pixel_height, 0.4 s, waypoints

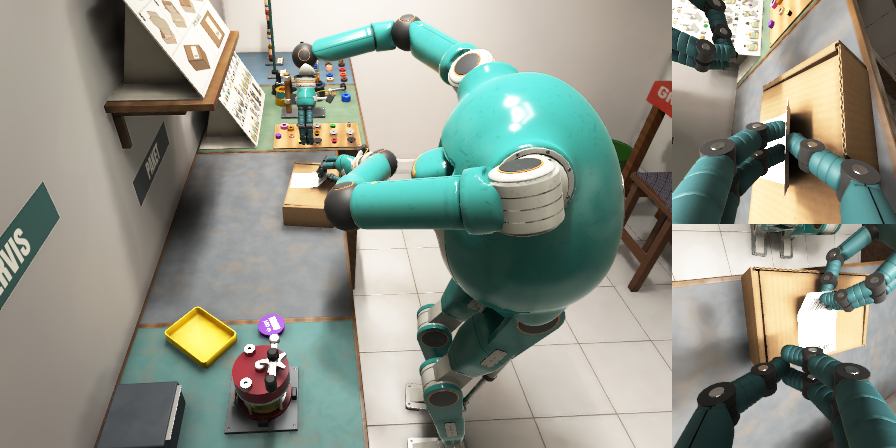R -82 692 1239, 3 89 -46, -7 -45 -89, 0, tips 0 -4 145, 12 6 146, -12 5 146. L -30 742 1134, -64 50 59, 60 80 -3, 0, tips 0 10 145, 12 -5 147, -12 -3 146. Base. Camera 838, 0 63 77, 100 0 0

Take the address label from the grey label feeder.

R305145140496497495500t500502500i500499499m500498500 L322172097500500488500t500501500i500499500m500499500 B500500500
